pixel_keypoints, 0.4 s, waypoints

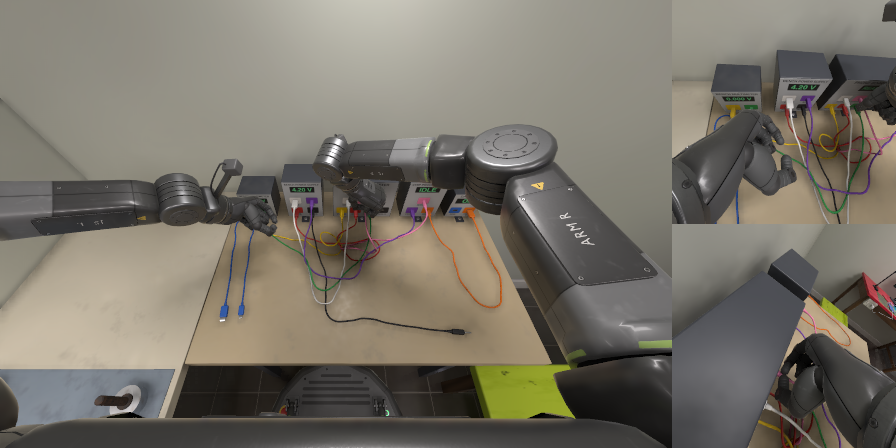R 83 -38 683, -7 54 84, 100 4 6, 0, tips 17 37 106, 19 53 109, 7 45 63, -10 43 56, -22 42 51. L -146 8 591, 66 58 48, 16 52 -84, 8, tips 18 -30 107, 18 -64 108, 7 -43 74, -10 -40 66, -21 -39 59. Base. Head 0 50. Camera 1384, 0 -61 -79

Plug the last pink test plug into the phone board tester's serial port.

R537434484523479486533479487t500496500i500504500m500500500r500500500l500500500 L399458501t500501500i499499500m500500499r500500500l500500500 B500500500
